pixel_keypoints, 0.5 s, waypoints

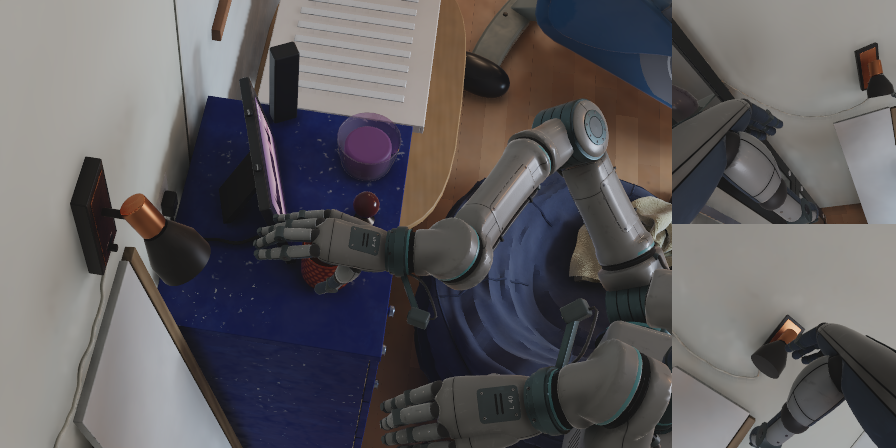R -58 60 1490, -71 30 64, -69 -46 -55, 93, tips 15 -10 122, 21 104 119, 4 104 123, -13 105 119, -28 102 98. L 109 198 1190, -29 31 91, 95 1 30, 93, tips 15 10 122, 21 -103 119, 4 -105 123, -13 -106 119, -28 -102 98. Camera 2647, 5 -52 -85

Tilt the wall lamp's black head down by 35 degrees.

R565522487531590489469535490t500500500i500500500m500500500r500500500 L646747500
